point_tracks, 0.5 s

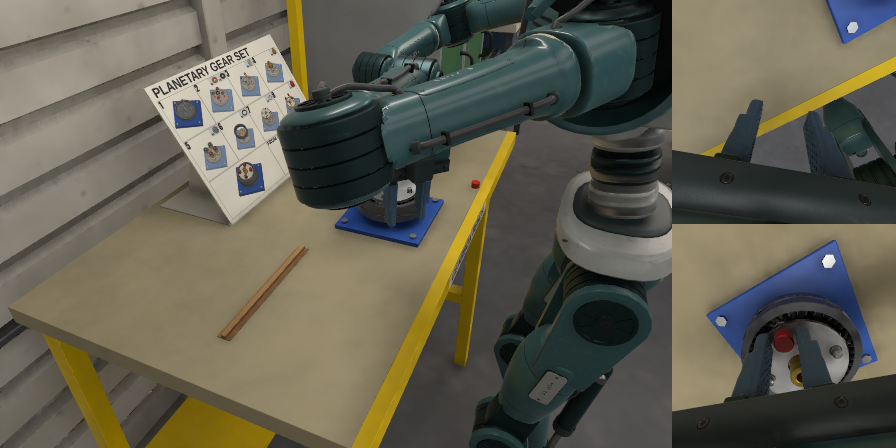R 73 -91 1007, 3 83 56, 66 -44 61, 24. L 108 -16 799, 1 84 54, 93 -20 29, 40. Base. Camera 563, -4 -83 -55
0: (372.9, 118.7, 0.940)
1: (365.5, 180.8, 0.993)
2: (379.3, 172.2, 1.020)
10: (409.1, 141.2, 0.733)
11: (421.3, 208.9, 0.808)
12: (386.7, 216.5, 0.790)
base: (0.000, 0.000, 0.000)

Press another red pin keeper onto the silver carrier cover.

0: (373.2, 95.4, 0.951)
1: (364.6, 159.1, 1.001)
2: (381.4, 149.4, 1.034)
